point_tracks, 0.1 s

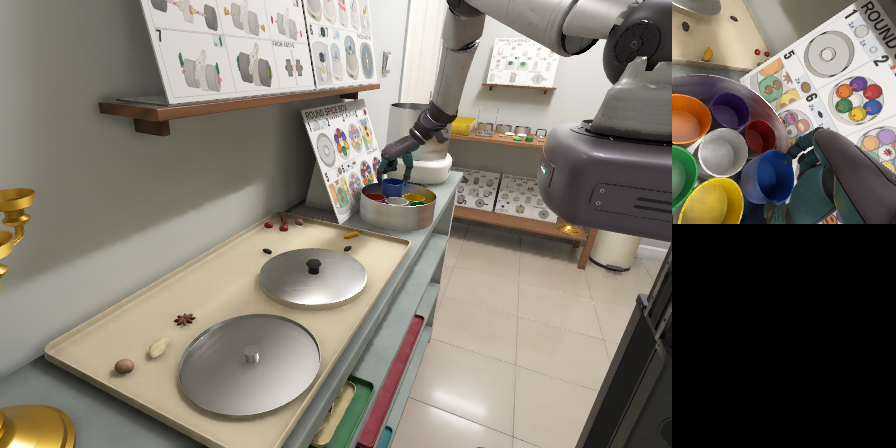R 164 -125 1106, -6 83 55, -100 0 -10, 34, tips 15 13 124, 15 80 125, 6 45 63, -10 43 56, -22 42 51. Base. Camera 400, 4 -92 -40
0: (397.2, 140.9, 1.040)
1: (400.4, 180.3, 1.109)
2: (382.0, 180.1, 1.104)
3: (0.015, 0.013, 0.124)
4: (0.015, 0.080, 0.125)
5: (0.006, 0.045, 0.063)
6: (-0.010, 0.043, 0.056)
7: (-0.022, 0.042, 0.051)
base: (0.000, 0.000, 0.000)

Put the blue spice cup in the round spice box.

0: (396.4, 149.5, 1.050)
1: (396.9, 188.0, 1.117)
2: (383.9, 187.9, 1.114)
3: (0.017, 0.028, 0.122)
4: (0.016, 0.065, 0.124)
6: (-0.010, 0.044, 0.056)
7: (-0.021, 0.041, 0.051)
